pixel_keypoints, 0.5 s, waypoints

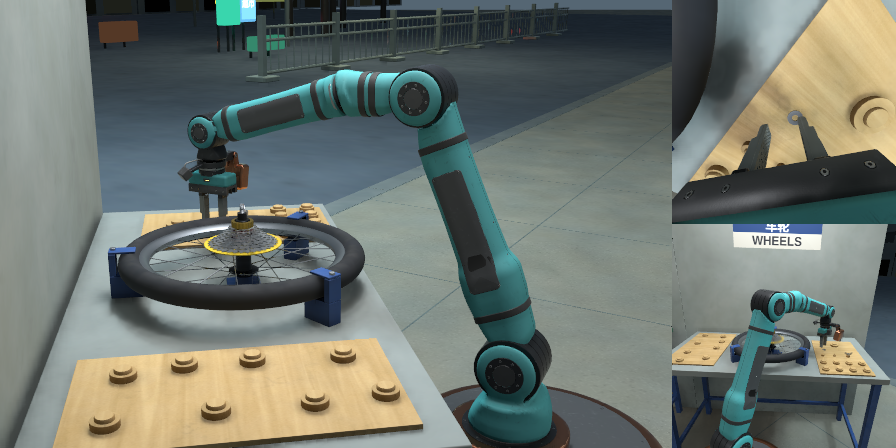R -300 -9 1961, 0 96 28, -90 -13 43, 39. Camera 601, 0 -96 -28

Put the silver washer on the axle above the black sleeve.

R372421506384493506365489506
